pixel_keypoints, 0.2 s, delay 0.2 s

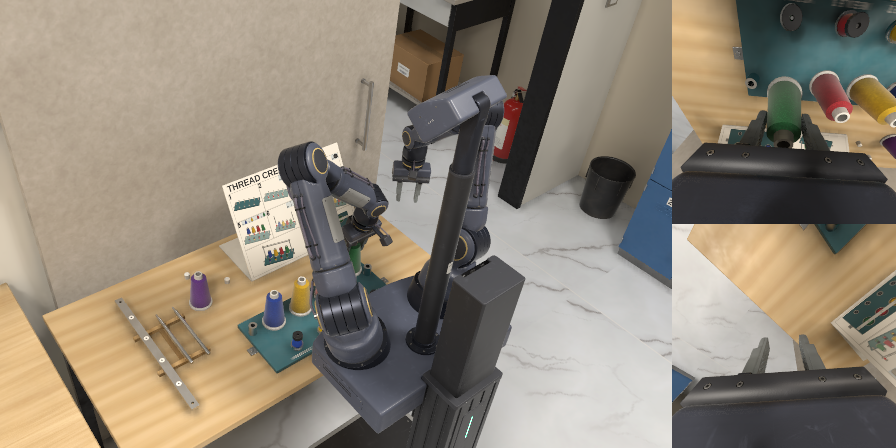R 220 -83 2077, -6 77 64, -100 -7 -2, 43. L 47 74 1923, -21 61 77, -78 36 -50, 48. Base. Camera 1436, 7 -76 -64

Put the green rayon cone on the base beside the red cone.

R575411500580460500560458500 L524509508507551510521540506 B500500500
